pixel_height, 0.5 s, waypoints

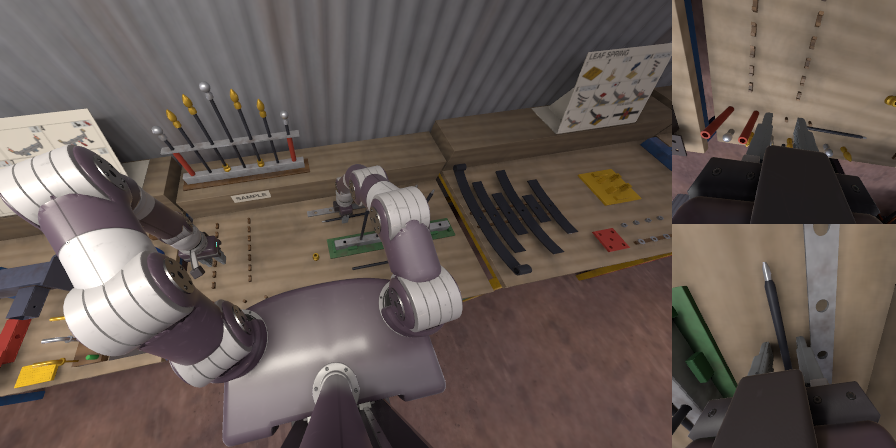R 36 891 531, 0 100 -1, -22 1 98, 35. L -389 706 255, 0 100 -1, 98 0 20, 32. Base. Camera 906, 0 88 48, 100 0 0

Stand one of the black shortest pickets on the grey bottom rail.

R343216015500498500465 L215260200 B500500500
